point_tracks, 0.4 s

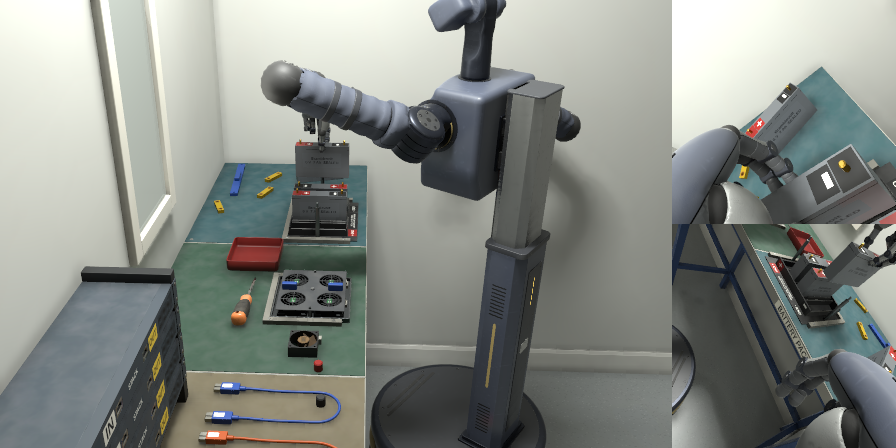R 371 -271 2170, -1 90 45, -81 26 -53, 60, tips 15 10 124, 24 84 125, 6 85 125, -10 40 66, -21 39 60. L -38 -223 1943, 0 90 43, -3 43 -90, 28, tips 14 -25 124, 25 -67 126, 7 -68 126, -11 -43 56, -22 -42 51. Base. Camera 874, 0 -90 -45
0: (456.2, 99.9, 2.117)
1: (462.0, 134.7, 2.191)
2: (443.7, 139.5, 2.149)
3: (0.015, 0.010, 0.124)
4: (0.024, 0.084, 0.125)
5: (0.006, 0.085, 0.125)
6: (-0.010, 0.040, 0.066)
7: (-0.021, 0.039, 0.060)
10: (321.0, 102.1, 1.891)
11: (321.1, 146.6, 1.921)
12: (322.0, 141.1, 1.964)
13: (0.014, -0.025, 0.124)
14: (0.025, -0.067, 0.126)
15: (0.007, -0.068, 0.126)
16: (-0.011, -0.043, 0.056)
17: (-0.022, -0.042, 0.051)
base: (0.000, 0.000, 0.000)

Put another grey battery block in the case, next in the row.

0: (456.4, 99.8, 2.115)
1: (462.2, 134.6, 2.190)
2: (443.9, 139.5, 2.148)
3: (0.015, 0.009, 0.124)
4: (0.023, 0.085, 0.125)
5: (0.006, 0.084, 0.125)
6: (-0.010, 0.041, 0.066)
7: (-0.021, 0.039, 0.059)
10: (321.5, 122.0, 1.932)
11: (321.4, 164.1, 1.970)
12: (322.2, 160.0, 1.999)
13: (0.018, -0.061, 0.109)
14: (0.021, -0.049, 0.120)
15: (0.006, -0.049, 0.117)
16: (-0.011, -0.043, 0.055)
